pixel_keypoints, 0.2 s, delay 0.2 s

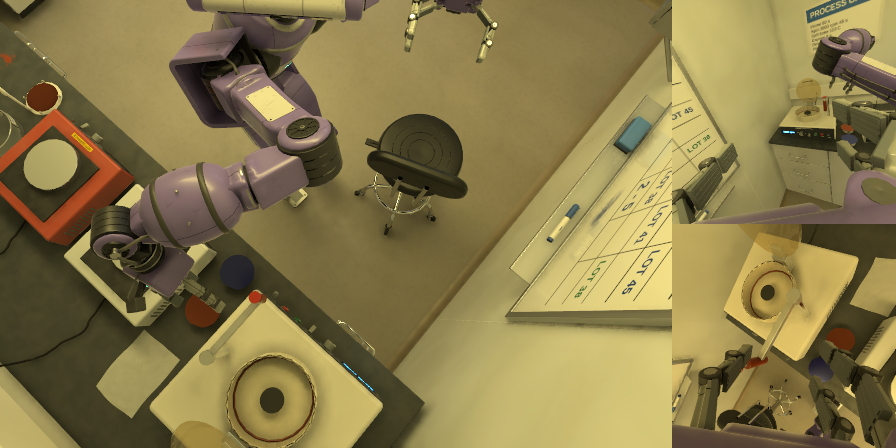R -277 149 884, 30 54 79, -84 -25 49, 90. L 209 -331 837, -27 96 -2, -96 -27 7, 128. Camera 1285, 0 -21 -98

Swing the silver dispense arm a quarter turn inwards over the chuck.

R344605545394659534366616544 L622156500
